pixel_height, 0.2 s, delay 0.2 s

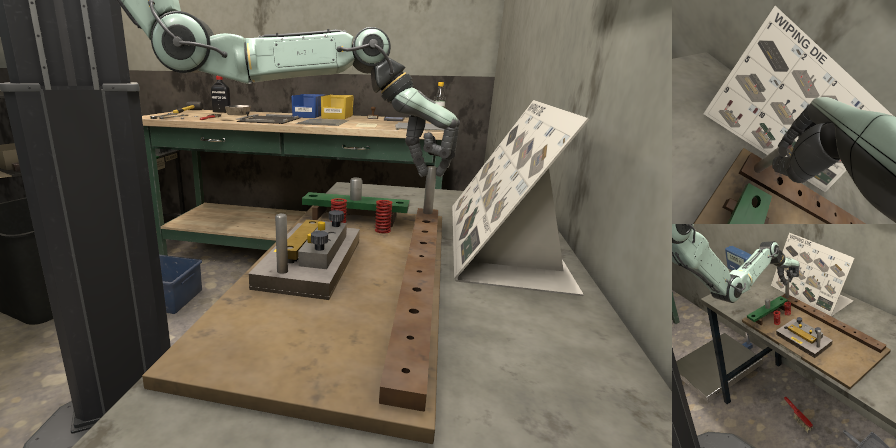R 200 187 893, 5 100 -1, 97 -6 -23, 4, tips 19 39 148, 21 71 150, 8 53 82, -13 49 73. Base. Camera 321, 0 33 94, 100 -2 0

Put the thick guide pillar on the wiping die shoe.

R420144185500500500496t503518493i503482493m500501494r500502495 B500500500
